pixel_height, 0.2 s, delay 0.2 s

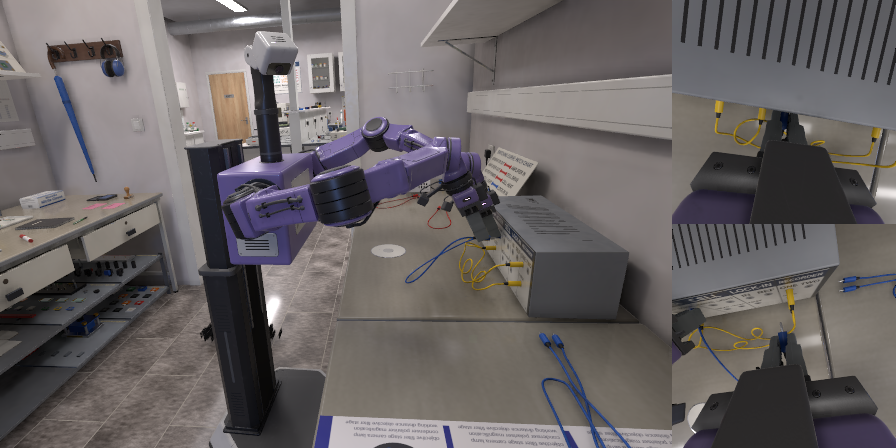R 326 315 830, 42 91 -6, -14 0 -99, 11. L 424 373 989, 42 91 -6, -14 0 -99, 11. Base. Camera 486, -2 31 95, 100 6 0

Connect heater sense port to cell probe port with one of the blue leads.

R480233172500500500489 L492232113500500501512 B500500500
